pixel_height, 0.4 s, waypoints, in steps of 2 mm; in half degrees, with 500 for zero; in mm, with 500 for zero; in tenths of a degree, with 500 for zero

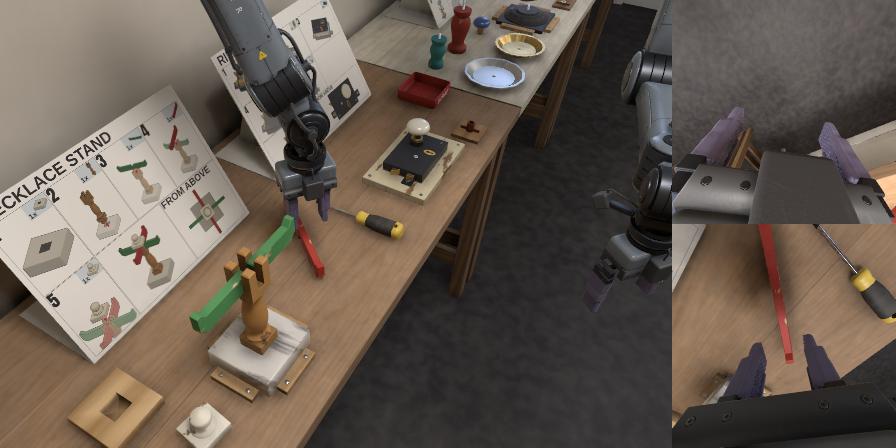R -53 710 738, 0 100 0, 93 0 36, 46. L 450 712 563, 0 100 0, -95 0 -33, 94. Base. Camera 1580, 0 70 71, 100 0 0

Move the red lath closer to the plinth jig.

R308227419 L611304418 B500500500
